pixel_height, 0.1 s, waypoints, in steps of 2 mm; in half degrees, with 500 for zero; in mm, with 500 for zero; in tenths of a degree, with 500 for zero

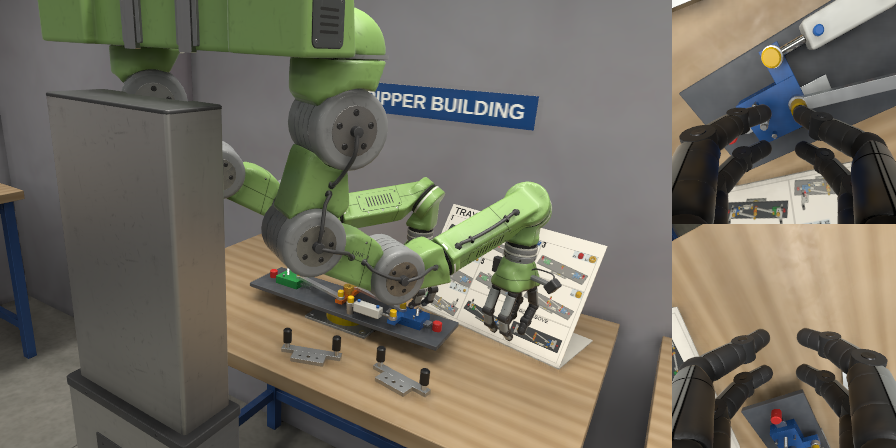R 364 525 959, 0 100 0, -81 0 -59, 23, tips 19 -19 147, 18 19 147, -18 19 147, -18 -19 146. L 209 577 1177, -1 100 1, -46 -1 89, 18, tips 18 15 145, 18 -19 146, -18 -19 146, -18 19 146. Base. Camera 1534, 1 32 95, 100 -4 0

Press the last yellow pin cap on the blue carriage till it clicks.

R507326505500498500501t500500500i500500500m500499499r500500500 L411294482499501499507t500506502i500500500m500500500r500500500 B500500500
